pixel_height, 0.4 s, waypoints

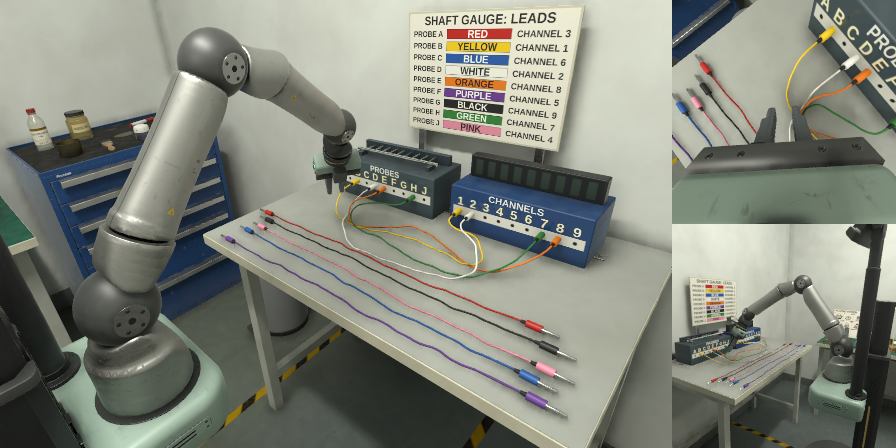R -35 447 1031, -10 87 49, 98 -1 21, 22. Base. Camera 557, -4 47 88, 100 7 0

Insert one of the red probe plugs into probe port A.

R282183107500445500500 B500500500
